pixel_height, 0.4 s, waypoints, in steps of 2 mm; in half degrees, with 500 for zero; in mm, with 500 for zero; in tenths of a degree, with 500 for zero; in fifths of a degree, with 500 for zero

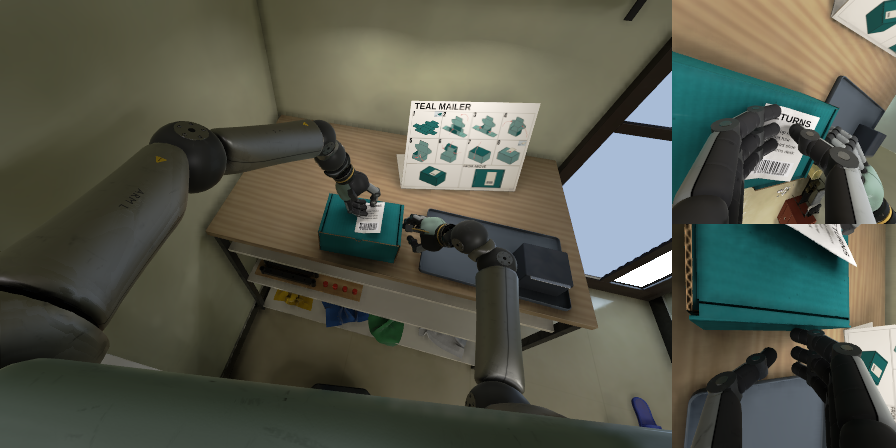R 230 716 476, -30 77 56, 12 -56 82, 15, tips 0 -17 145, 23 16 147, 0 16 146, -23 15 146. L 94 664 543, 47 88 6, 88 -47 7, 10, tips 0 15 145, 23 -12 147, 0 -12 147, -23 -14 147. Base. Head 6 54. Camera 1620, 0 82 58, 100 0 0

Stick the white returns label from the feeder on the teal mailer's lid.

R411232452500500500500t500500500i500500500m500500500r500499500 L368205476499500500507t500501500i500489503m500493502r500506498 B500500500 E499500
